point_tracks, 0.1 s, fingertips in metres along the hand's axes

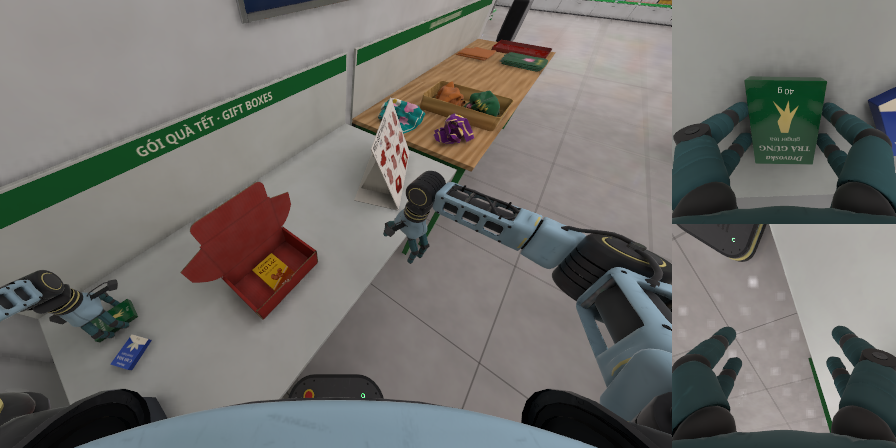R 203 59 682, 0 62 78, -51 -67 53, 95, tips 19 -55 131, 19 56 131, -19 56 131, -19 -56 131. L -659 278 660, -1 61 79, 71 56 -42, 70, tips 19 44 131, 19 -42 131, -19 -43 131, -19 44 131. Base. Head 0 52. Camera 710, 0 -61 -79
0: (412.4, 216.9, 0.588)
1: (414.9, 256.4, 0.652)
2: (389.5, 229.2, 0.713)
3 thumb: (0.019, -0.055, 0.131)
4 index: (0.019, 0.056, 0.131)
5 middle: (-0.019, 0.056, 0.131)
6 ring: (-0.019, -0.056, 0.131)
10: (73.8, 304.2, 0.564)
11: (115.9, 328.9, 0.641)
12: (107.0, 306.3, 0.679)
13 thumb: (0.019, 0.044, 0.131)
14 index: (0.019, -0.042, 0.131)
15 middle: (-0.019, -0.043, 0.131)
16 ring: (-0.019, 0.044, 0.131)
base: (0.000, 0.000, 0.000)
head: (0.000, 0.907)

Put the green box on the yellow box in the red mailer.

0: (412.5, 216.9, 0.588)
1: (414.9, 256.4, 0.652)
2: (389.5, 229.2, 0.713)
4 index: (0.019, 0.057, 0.131)
5 middle: (-0.019, 0.057, 0.131)
6 ring: (-0.019, -0.057, 0.131)
10: (73.9, 304.2, 0.564)
11: (115.3, 327.4, 0.643)
12: (107.5, 307.6, 0.676)
13 thumb: (0.019, 0.038, 0.131)
14 index: (0.019, -0.033, 0.131)
15 middle: (-0.019, -0.034, 0.131)
16 ring: (-0.019, 0.035, 0.131)
base: (0.000, 0.000, -0.001)
head: (-0.002, 0.907)
